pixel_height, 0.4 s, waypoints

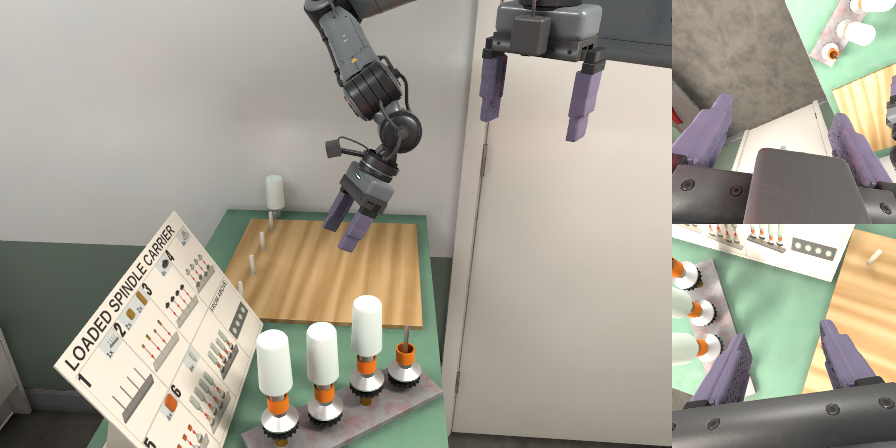R -1 485 864, -49 85 -17, -36 -2 93, 66. L 220 200 619, 0 100 0, -73 0 69, 94. Base. Camera 738, -1 47 88, 100 1 0

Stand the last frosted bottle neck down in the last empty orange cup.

R316209235502550504500 L531117538500500500500 B500500500
